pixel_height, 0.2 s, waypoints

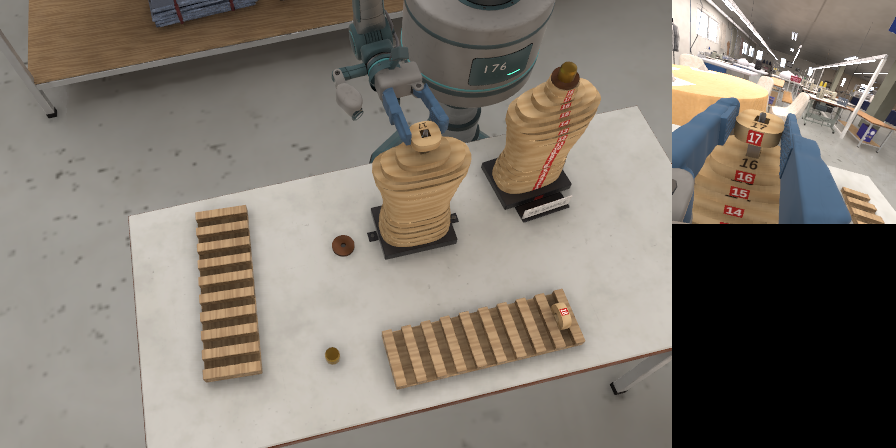R 92 921 683, 26 0 -97, -97 0 -26, 54. Base. Camera 1283, -4 88 48, 100 5 0

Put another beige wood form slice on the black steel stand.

R408142336500500500490 B500501500
